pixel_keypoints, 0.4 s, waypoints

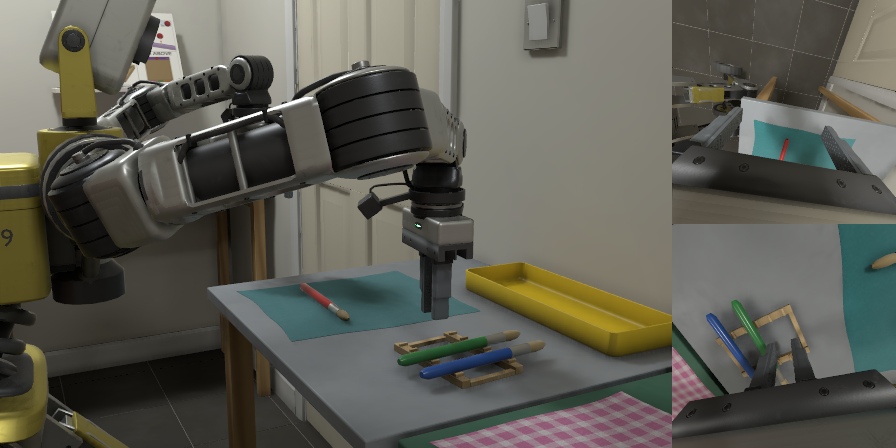R 126 105 920, 1 98 20, -30 -19 94, 21. L -142 -54 1276, 2 98 20, 92 -10 38, 110. Base. Camera 347, -1 -98 -20

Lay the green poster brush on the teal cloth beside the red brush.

R622491464630641466609627464 L417352500 B500500500
